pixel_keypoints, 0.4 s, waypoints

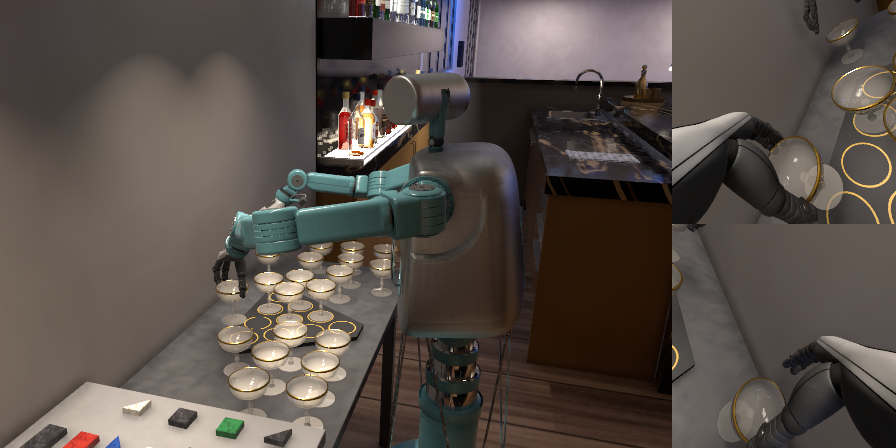R -227 51 1897, -1 95 31, -97 7 -23, 96, tips 15 -9 124, 21 102 125, 4 103 125. L -278 170 1527, -1 96 30, 67 23 -71, 80, tips 16 0 125, 21 -95 126, 4 -95 125. Base. Camera 783, 1 -95 -31

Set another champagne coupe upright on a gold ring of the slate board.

R431473505449521505414525506t499500500i500500500m500500500 L415525530426593534409579525t500487501i500509501m500505500
